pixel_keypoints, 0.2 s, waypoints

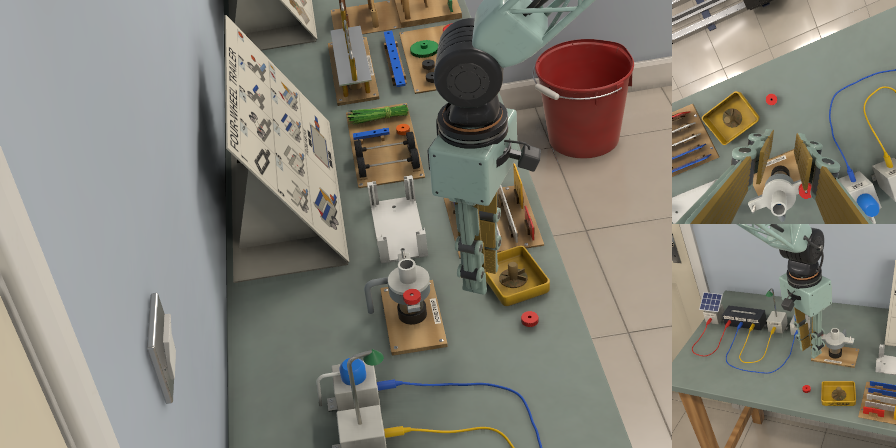R 205 62 1595, 12 77 62, -43 61 -67, 36. Camera 1196, -14 -77 -62

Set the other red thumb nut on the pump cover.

R659472506664550507661589504
